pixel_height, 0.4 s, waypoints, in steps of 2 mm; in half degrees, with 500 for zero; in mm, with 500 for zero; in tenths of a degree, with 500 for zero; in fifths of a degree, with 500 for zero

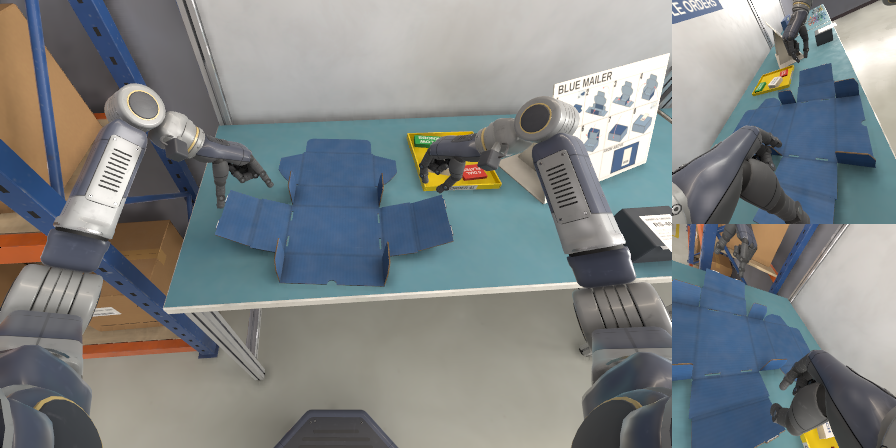R 215 463 478, -8 100 1, -73 -7 68, 11, tips 16 28 124, 16 65 125, 6 43 74, -10 40 65, -21 39 59. L -193 460 447, 9 98 -16, -84 -1 -55, 68, tips 15 10 124, 15 -103 125, 6 -44 74, -10 -40 66, -21 -39 60. Base. Head 0 52. Camera 1509, 0 79 62, 100 0 0

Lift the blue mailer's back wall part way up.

R410168521522452481506t499496500i499505500m500500501r500500501l500500501 L292196513509535506499t500499500i500500500m500500501r500500499l500500500 B500500500
